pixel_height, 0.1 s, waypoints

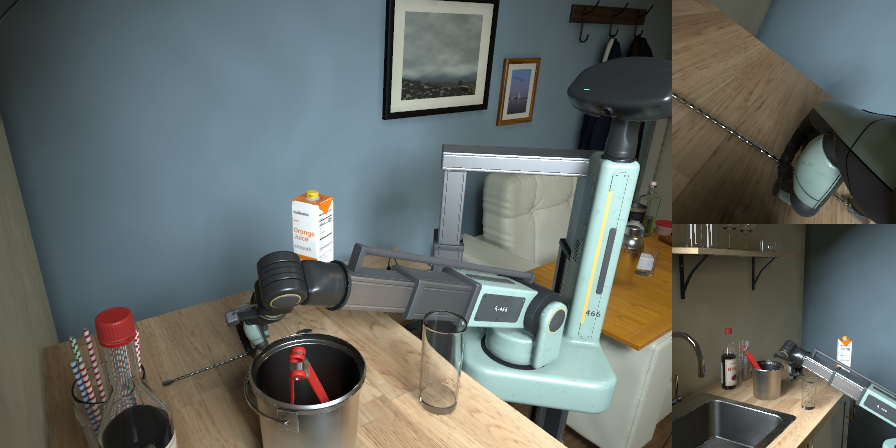R -156 539 720, 0 100 0, -54 0 84, 0, tips 17 39 106, 19 54 107, 6 44 71, -10 41 63. Camera 534, 0 36 93, 100 0 0

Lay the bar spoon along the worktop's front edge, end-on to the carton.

R250343022499499501501t500502499i500498500m500500493r500501494
